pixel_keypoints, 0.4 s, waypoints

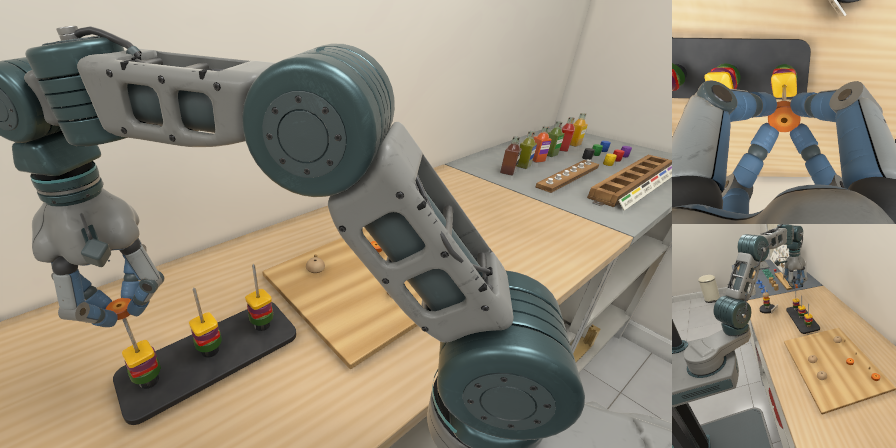R -284 103 497, 1 85 52, -99 -7 12, 26, tips 0 -23 156, 22 0 156, 0 22 156, -21 0 156. Base. Camera 516, -1 -86 -52

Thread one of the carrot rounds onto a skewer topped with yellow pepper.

R256517519297631519276628515t500509496i484499493m503485493r513500494 B500500500
